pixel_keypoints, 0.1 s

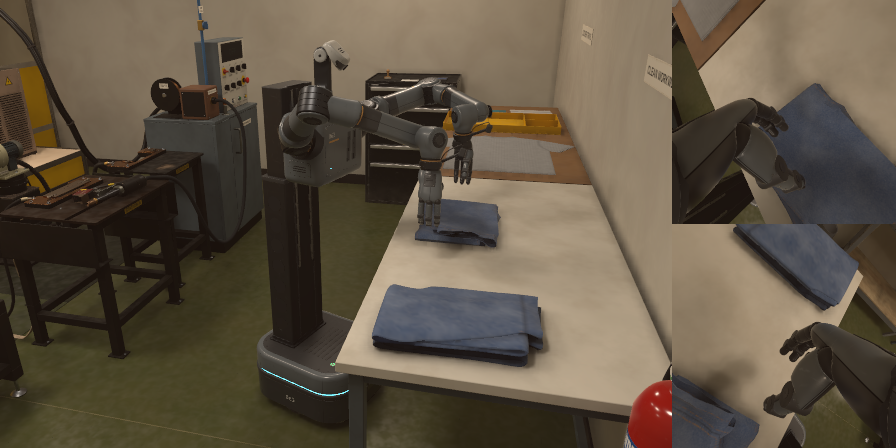R 296 -37 1719, 13 65 74, -21 75 -62, 68, tips 17 4 123, 27 89 125, 6 89 125, -16 89 121. L 456 -164 2028, -11 99 -11, -25 -13 -96, 70, tips 17 -3 124, 27 -89 125, 6 -91 124, -16 -90 121. Base. Camera 1590, -2 -93 -37

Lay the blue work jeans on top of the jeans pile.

R602441510603468507600497511t500501500i500499500m500499500r500499500 L629380519626424522626432516t500499499i500501500m500501500r500501500 B500500500
